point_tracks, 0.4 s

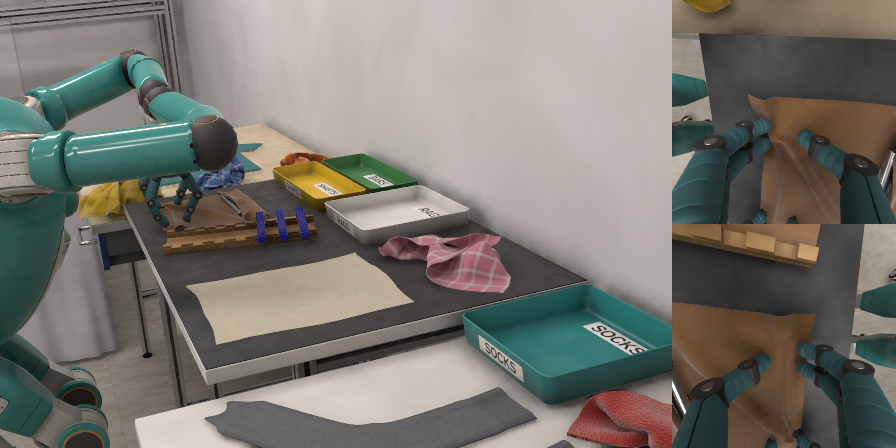R -335 -16 1738, 5 95 30, -94 15 -30, 28, tips 0 -23 145, 12 22 147, -12 22 147. L -379 -53 1870, 5 95 29, 94 -14 30, 28, tips 0 23 145, 12 -22 147, -12 -22 146. Base. Camera 498, -8 -95 -30
0: (167.8, 159.3, 1.703)
1: (185.8, 213.9, 1.745)
2: (162.6, 217.2, 1.731)
3: (0.000, -0.023, 0.145)
4: (0.012, 0.022, 0.147)
5: (-0.012, 0.022, 0.147)
10: (159.9, 147.0, 1.834)
11: (176.6, 198.1, 1.877)
12: (155.0, 201.0, 1.862)
13: (0.000, 0.023, 0.145)
14: (0.012, -0.022, 0.147)
15: (-0.012, -0.022, 0.146)
base: (0.000, 0.000, 0.000)

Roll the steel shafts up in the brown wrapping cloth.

0: (168.0, 161.3, 1.704)
1: (186.1, 215.7, 1.747)
2: (162.9, 219.1, 1.732)
4: (0.012, 0.023, 0.147)
5: (-0.012, 0.022, 0.146)
10: (159.9, 148.7, 1.835)
11: (176.7, 199.7, 1.878)
12: (155.0, 202.6, 1.863)
13: (0.000, 0.024, 0.145)
14: (0.012, -0.022, 0.146)
